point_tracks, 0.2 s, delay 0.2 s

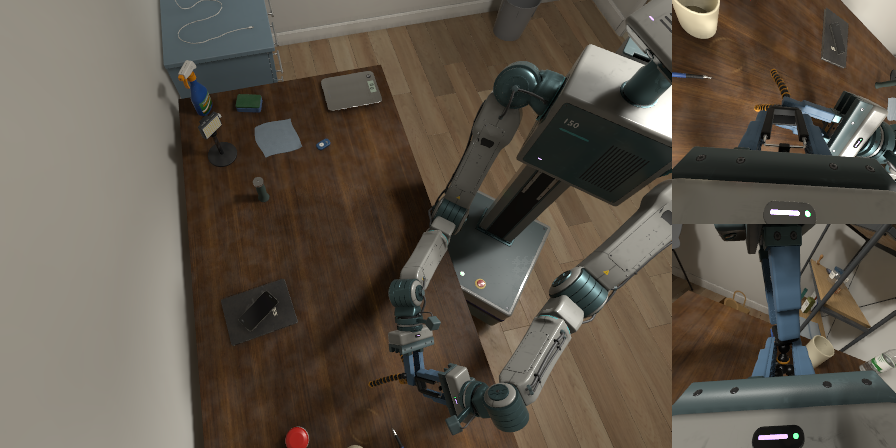R 196 379 984, 10 99 -7, -82 5 -57, 19. L 215 380 956, -57 10 82, -30 -95 -9, 42. Camera 1264, -1 -41 -91
0: (409.0, 328.0, 0.992)
1: (420.1, 375.2, 0.995)
2: (408.9, 379.5, 0.973)
10: (467.0, 394.8, 0.857)
11: (421.3, 370.4, 0.953)
12: (428.6, 394.3, 0.958)

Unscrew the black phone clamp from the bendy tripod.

0: (409.0, 328.0, 0.992)
1: (417.5, 376.2, 0.990)
2: (411.6, 378.4, 0.978)
10: (467.2, 394.4, 0.858)
11: (419.4, 375.1, 0.948)
12: (430.3, 389.4, 0.963)
